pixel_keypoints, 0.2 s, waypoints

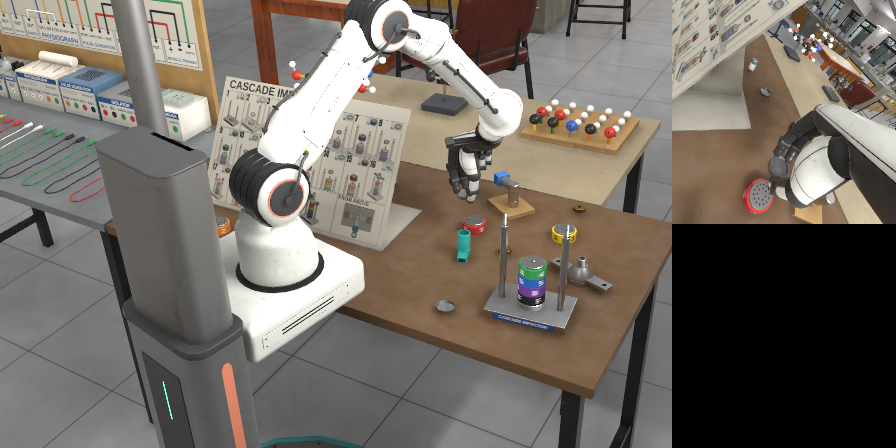R 315 -83 2001, 8 84 53, -27 -50 83, 32, tips 22 39 177, 34 92 179, 9 92 178, -15 59 83, -31 58 75. Base. Camera 1083, -7 -85 -52

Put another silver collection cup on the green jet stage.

R637389473639462476633452470t501507499i499495499m500498499r500500500l501500500 B500500500
